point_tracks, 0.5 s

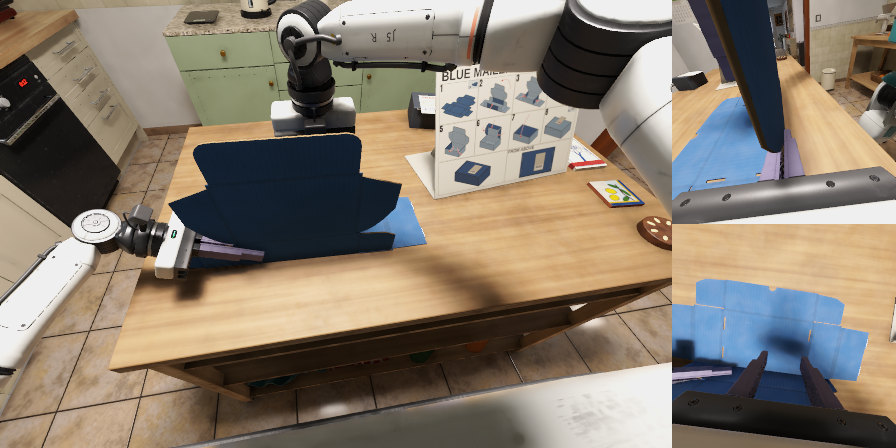R -35 -81 538, 0 61 79, 99 -9 7, 60. L -162 60 547, 90 18 41, 12 78 -61, 2. Base. Head -9 52. Camera 1359, 0 -62 -78
0: (313.9, 130.8, 0.443)
1: (298.2, 184.8, 0.535)
2: (337.1, 181.6, 0.541)
10: (192.0, 243.3, 0.498)
11: (256.3, 256.6, 0.540)
12: (257.0, 247.4, 0.553)
base: (0.000, 0.000, 0.000)
head: (-0.151, 0.900)

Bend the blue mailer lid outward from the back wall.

0: (319.8, 98.4, 0.341)
1: (317.3, 170.8, 0.435)
2: (329.4, 169.8, 0.436)
10: (192.3, 243.6, 0.499)
11: (256.5, 256.4, 0.541)
12: (257.1, 248.3, 0.553)
head: (-0.151, 0.898)
